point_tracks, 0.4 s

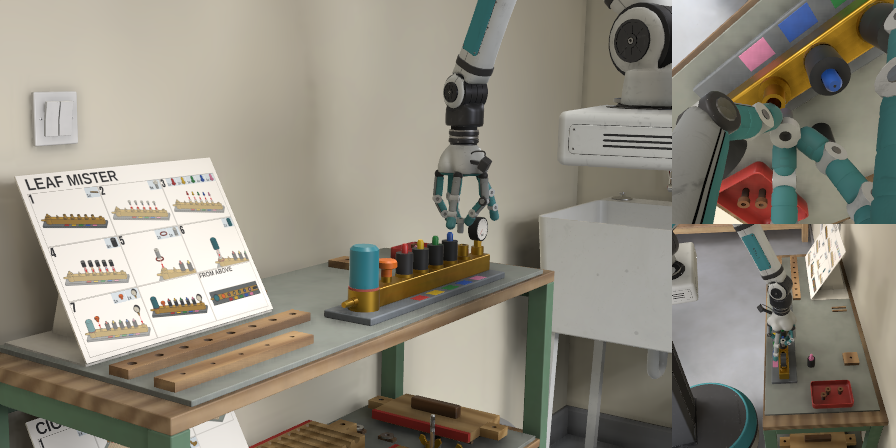R 251 -12 1997, -2 99 15, -81 -10 58, 15, tips 0 -16 146, 98 -32 141, 9 13 146, -8 12 146, -89 -29 145. Camera 441, 1 -99 -16
0: (462.0, 157.6, 1.979)
1: (467.6, 218.1, 1.987)
2: (452.3, 216.4, 2.007)
3: (0.000, -0.016, 0.146)
4: (0.098, -0.032, 0.141)
5: (0.009, 0.013, 0.146)
6: (-0.008, 0.012, 0.146)
7: (-0.089, -0.029, 0.145)

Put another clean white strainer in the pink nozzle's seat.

0: (464.7, 166.7, 1.990)
1: (467.3, 226.4, 2.003)
2: (458.3, 225.3, 2.015)
3: (0.000, -0.008, 0.142)
4: (0.100, -0.033, 0.140)
5: (0.006, 0.006, 0.142)
6: (-0.006, 0.009, 0.144)
7: (-0.088, -0.029, 0.146)
